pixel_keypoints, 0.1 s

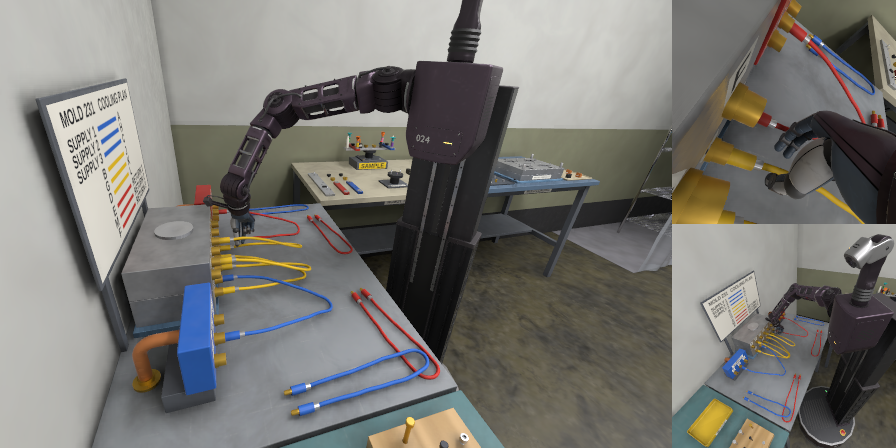R -308 55 1006, -5 99 13, -6 -13 99, 27, tips 13 20 104, 20 59 105, 5 59 105, -8 34 54, -18 33 50. Base. Camera 572, 7 -90 -44

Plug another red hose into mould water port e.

R416455518412512530416508519t500501500i500500500m500500500r500500500l500500500 B500500500
